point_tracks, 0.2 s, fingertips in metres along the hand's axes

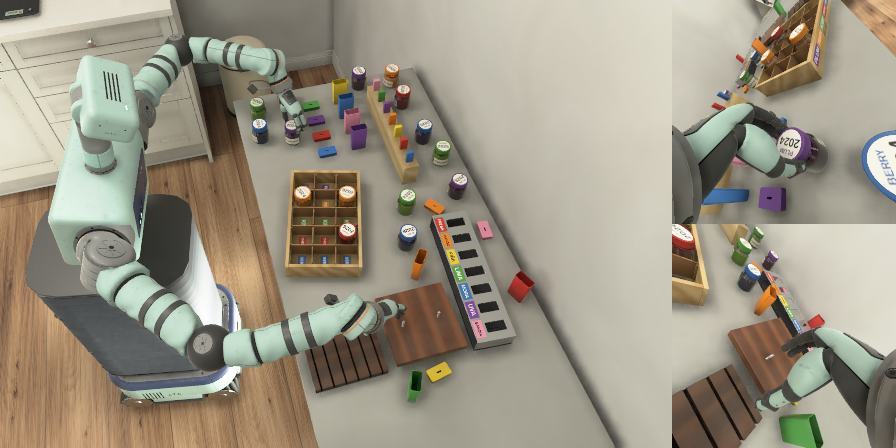R 104 225 1270, 0 56 83, 82 -47 33, 72, tips 12 -3 105, 18 81 105, 3 82 105. L -132 -302 1710, -1 57 82, -70 -59 40, 39, tips 13 -12 104, 18 -65 106, 3 -62 105. Base. Camera 2158, 0 -57 -82
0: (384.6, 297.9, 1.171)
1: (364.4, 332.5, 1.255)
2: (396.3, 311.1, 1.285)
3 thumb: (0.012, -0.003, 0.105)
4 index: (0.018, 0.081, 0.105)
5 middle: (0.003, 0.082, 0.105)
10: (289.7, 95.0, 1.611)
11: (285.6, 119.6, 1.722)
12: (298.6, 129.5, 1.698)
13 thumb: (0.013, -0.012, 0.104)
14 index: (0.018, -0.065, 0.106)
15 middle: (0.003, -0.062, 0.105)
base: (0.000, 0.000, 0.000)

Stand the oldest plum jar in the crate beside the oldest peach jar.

0: (384.6, 298.1, 1.171)
1: (364.4, 332.7, 1.255)
2: (396.3, 311.2, 1.285)
3 thumb: (0.013, -0.003, 0.105)
4 index: (0.018, 0.082, 0.105)
5 middle: (0.004, 0.082, 0.105)
10: (289.7, 94.7, 1.610)
11: (287.3, 120.6, 1.718)
12: (296.9, 128.1, 1.700)
13 thumb: (0.015, -0.034, 0.100)
14 index: (0.017, -0.051, 0.102)
15 middle: (0.004, -0.054, 0.103)
